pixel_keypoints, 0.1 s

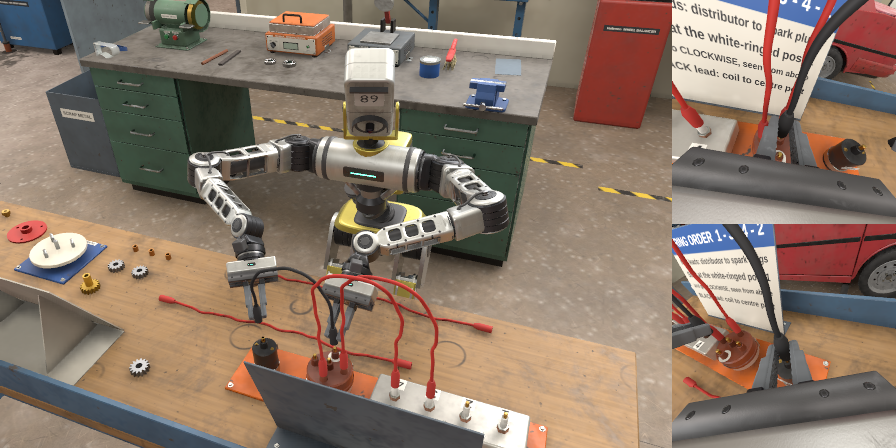R -174 197 1266, 17 90 -40, -98 13 -13, 17. L -3 233 1216, -34 87 -35, -91 -22 35, 17. Base. Camera 1070, -3 -82 -58

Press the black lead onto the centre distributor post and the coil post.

R415562492423637490415639492 L512590495490666490499671496 B500500500
